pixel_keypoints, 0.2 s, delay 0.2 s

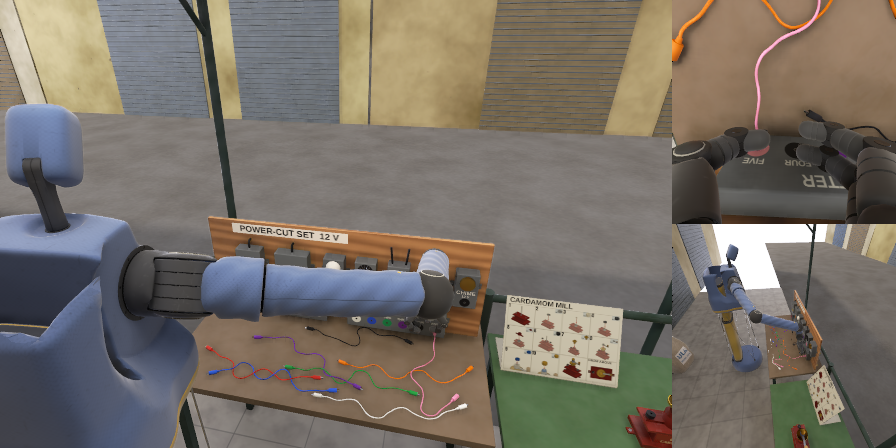R 351 420 1612, 5 82 58, -97 -9 21, 31, tips 0 -28 159, 15 26 160, -15 26 160. Base. Camera 1197, -1 -89 -46

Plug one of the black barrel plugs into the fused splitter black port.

R574637512581669511564666513t500491501i500509501m500509501 B500500500
